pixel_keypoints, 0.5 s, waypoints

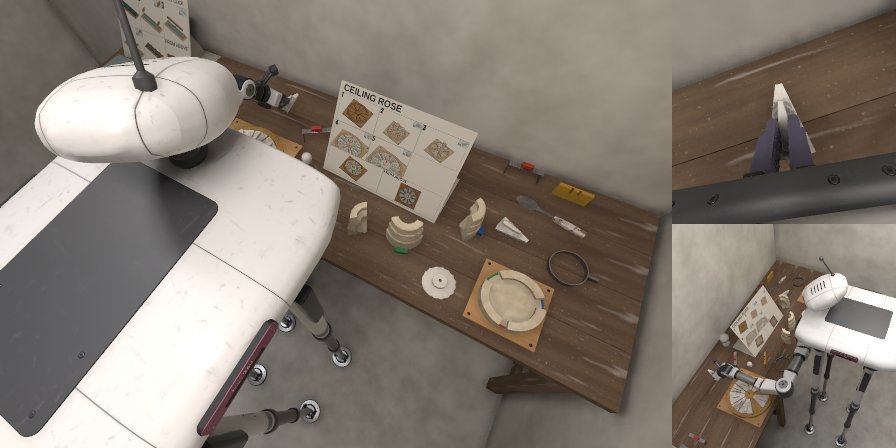R -187 -455 1236, 46 -15 88, 79 52 -32, 11. Base. Camera 965, -7 -45 -89

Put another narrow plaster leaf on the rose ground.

R387282447406291455411293459 B500500500
